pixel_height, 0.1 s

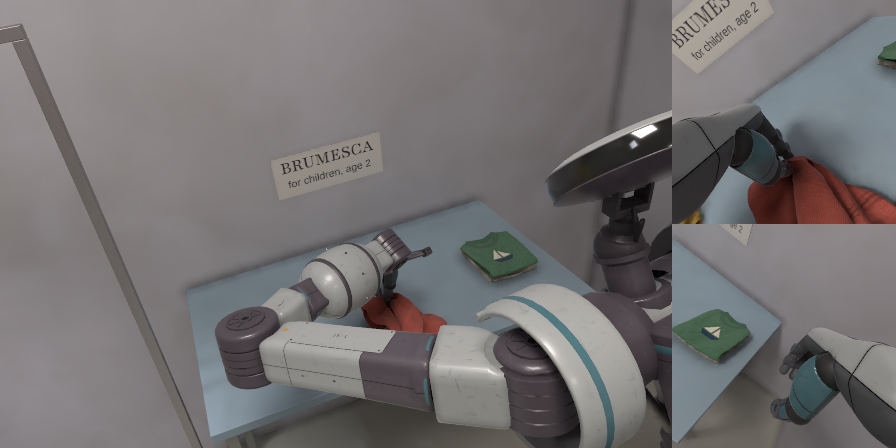R 634 822 1289, 1 100 1, -42 -1 91, 46, tips 21 25 153, 30 91 155, 6 91 154. L 8 965 1158, 0 100 -1, 33 -1 -94, 0, tips 21 -47 153, 32 -65 155, 6 -63 154. Base. Camera 1030, -7 53 85, 99 13 0

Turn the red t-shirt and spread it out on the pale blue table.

R603199208500500500501t500500500m500500500 L382292056500500500500t504466485i496523489m501508495 B500500500
